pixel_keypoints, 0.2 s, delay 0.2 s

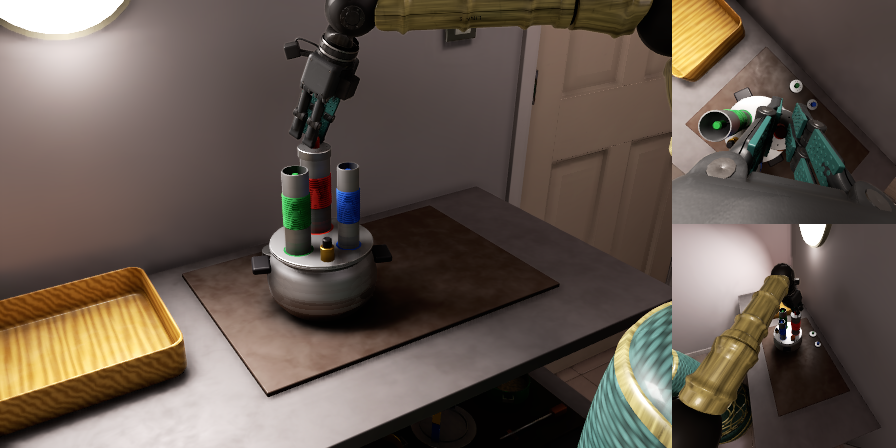R -47 -164 1172, -32 73 60, 53 -39 75, 17. Base. Camera 702, -2 -89 -45

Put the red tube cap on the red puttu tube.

R491276505468368509475364499 B500500500
